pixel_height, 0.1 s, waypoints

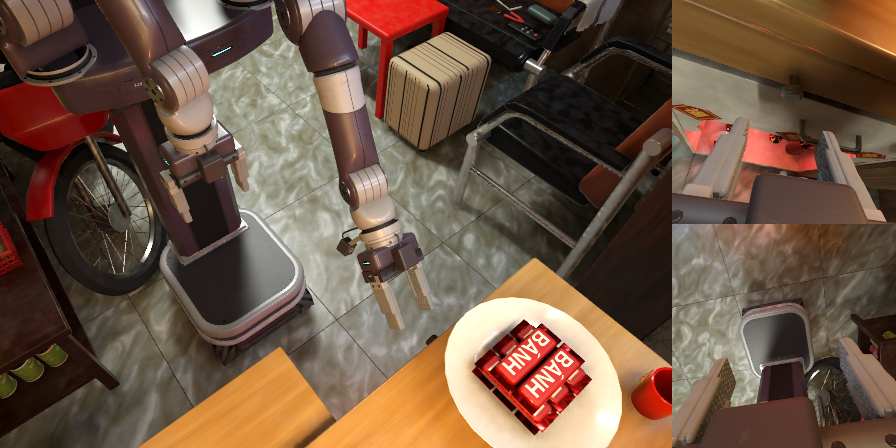R -198 571 496, 0 100 0, -79 0 -62, 94. L 122 700 355, 35 64 -68, -76 -23 -61, 61. Camera 711, 0 79 61, 100 0 0

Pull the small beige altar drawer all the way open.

R213195139 L416321007500500500488
